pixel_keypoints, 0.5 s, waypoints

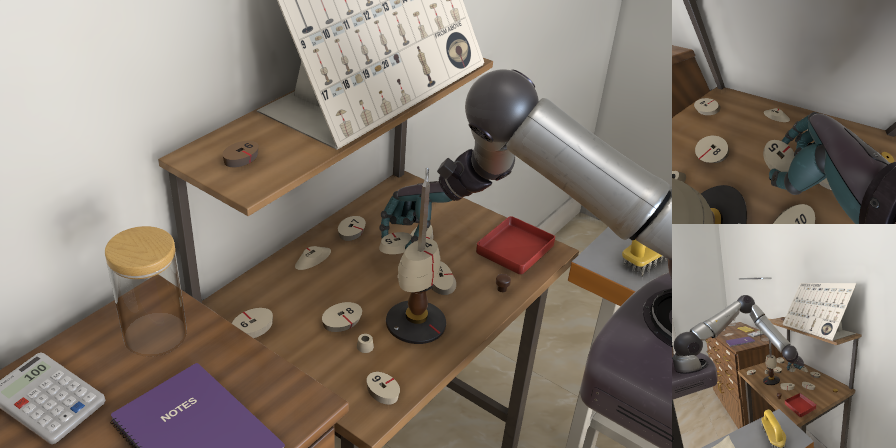R 117 28 1595, -34 92 20, -75 -39 53, 26, tips 15 18 124, 15 75 125, 6 44 65, -10 41 57, -21 41 52. Base. Camera 1070, 0 -80 -60

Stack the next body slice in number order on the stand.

R608415467580503478572489477t501511498i501488498m500500498r499502498l500500499 B500500500
